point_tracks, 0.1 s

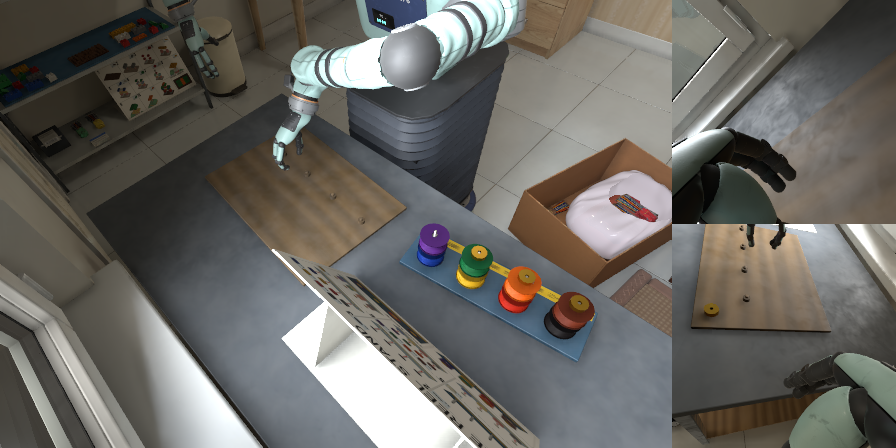R -321 -439 1111, 36 26 90, 5 96 -29, 81, tips 13 -10 103, 18 89 104, 3 90 105. L -102 -153 965, 7 60 79, 59 -67 46, 39, tips 12 -14 105, 20 -65 105, 5 -65 105. Base. Camera 1500, -7 -60 -80
0: (182.9, 26.6, 1.004)
1: (214.8, 41.5, 1.126)
2: (213.4, 73.3, 1.097)
3: (0.013, -0.010, 0.103)
4: (0.018, 0.089, 0.104)
5: (0.003, 0.090, 0.105)
10: (281.7, 114.3, 0.869)
11: (298.8, 149.0, 0.978)
12: (282.6, 164.3, 0.951)
13: (0.012, -0.014, 0.105)
14: (0.020, -0.065, 0.105)
15: (0.005, -0.065, 0.105)
base: (0.000, 0.000, 0.000)

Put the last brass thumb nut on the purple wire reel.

0: (182.9, 26.5, 1.004)
1: (214.8, 41.4, 1.126)
2: (213.4, 73.3, 1.097)
10: (279.0, 101.6, 0.905)
11: (296.0, 136.5, 1.013)
12: (279.4, 150.5, 0.988)
13: (0.013, -0.014, 0.105)
15: (0.006, -0.065, 0.105)
